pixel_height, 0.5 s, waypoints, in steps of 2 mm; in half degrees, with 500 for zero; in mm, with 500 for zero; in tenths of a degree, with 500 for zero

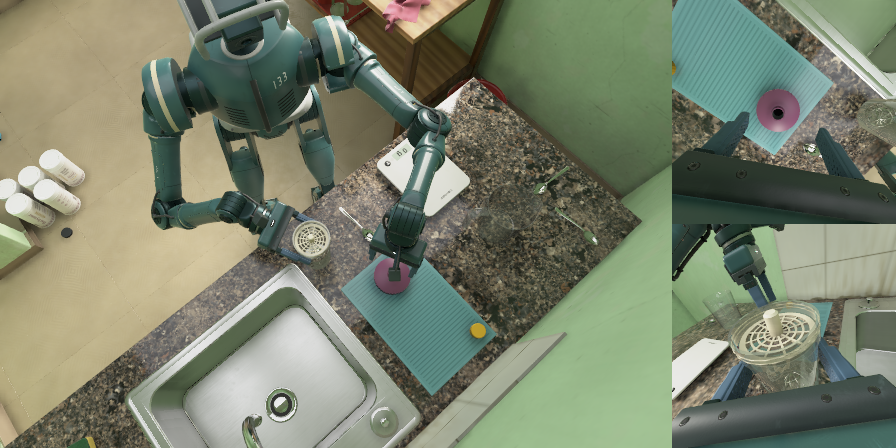R -98 1020 309, 89 27 -36, -38 1 -93, 78. L 88 1026 262, -6 99 -16, -90 1 43, 88. Base. Camera 2074, -4 94 33, 100 4 0

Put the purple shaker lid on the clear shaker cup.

R312243527500500500487 L393269492518501490522 B500500500
